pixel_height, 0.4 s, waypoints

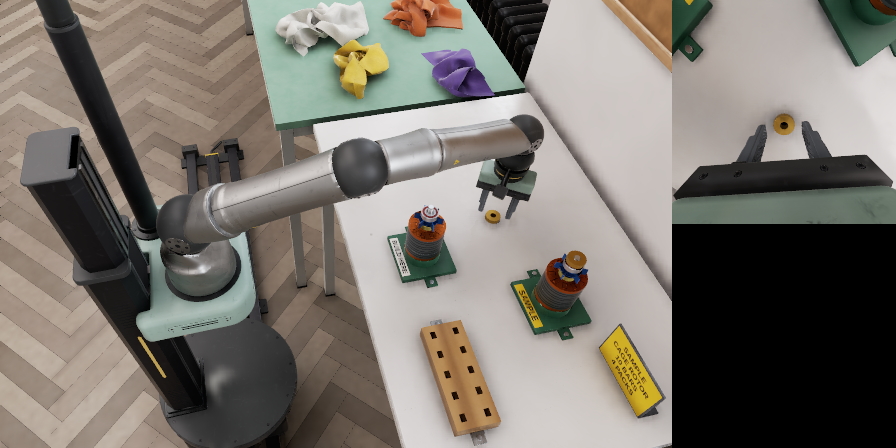R 356 938 772, 0 100 0, -93 0 37, 50. Base. Camera 976, 0 79 61, 100 0 0

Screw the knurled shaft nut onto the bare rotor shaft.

R492214016500500500500 B500500500
